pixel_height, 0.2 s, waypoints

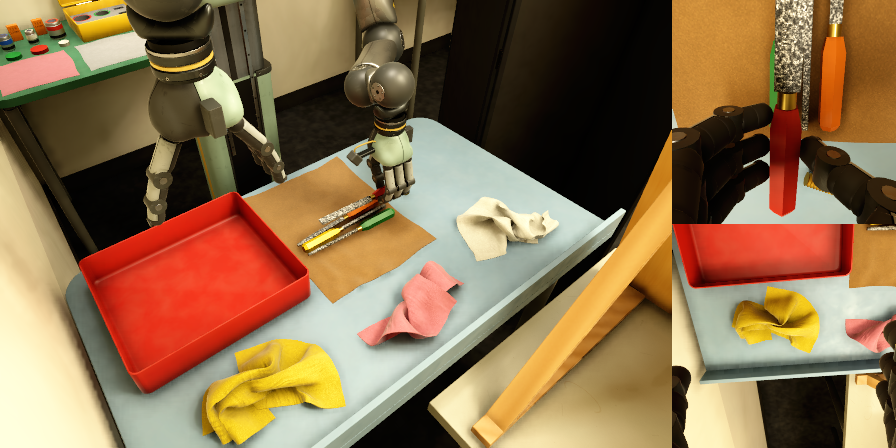R -148 351 420, 0 100 0, 80 0 60, 126, tips 0 -75 145, 23 74 147, 0 74 147, -23 74 147. L 94 629 736, 1 100 -1, -53 1 85, 18, tips 0 19 145, 23 -17 146, 0 -17 147, -23 -16 147. Base. Camera 714, -1 70 71, 100 2 0

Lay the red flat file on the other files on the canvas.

R215185363 L374189081501492501485t500487496i500505498m500507498r500506498 B500500500
